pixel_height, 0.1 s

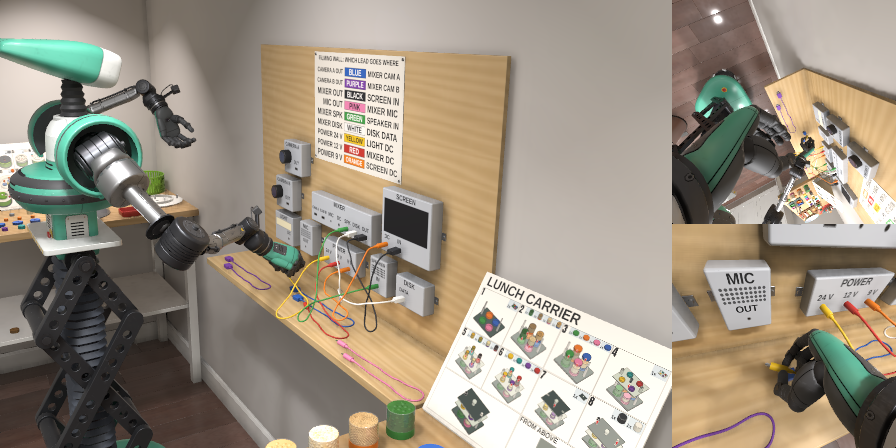R -134 683 1869, 4 85 52, 100 -1 -6, 0, tips 18 35 106, 19 56 108, 6 45 62, -10 43 55, -22 42 50. L -466 329 2180, 78 21 -59, 5 -96 -27, 20, tips 15 -29 124, 21 -64 125, 4 -65 125, -12 -65 122, -28 -67 109. Base. Camera 737, 0 28 96, 100 -1 0

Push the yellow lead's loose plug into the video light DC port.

R285267069499510498499t502514492i503487491m500500501r499500501l500500500 L190134408500500500501t500500500i500500500m500500500r500500500l500500500 B500500500
